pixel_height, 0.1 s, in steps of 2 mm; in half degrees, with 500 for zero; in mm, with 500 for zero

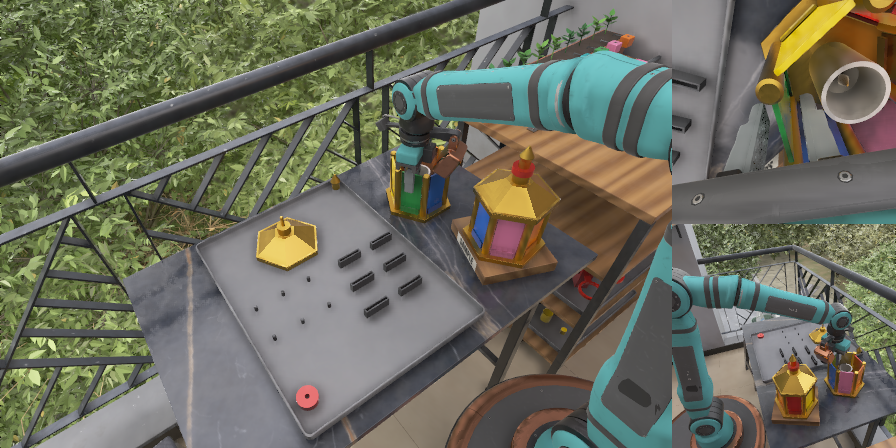R 131 653 777, 0 100 0, 44 0 90, 28. Camera 1479, -5 71 71, 100 8 0

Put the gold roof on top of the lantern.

R411181414500500500500
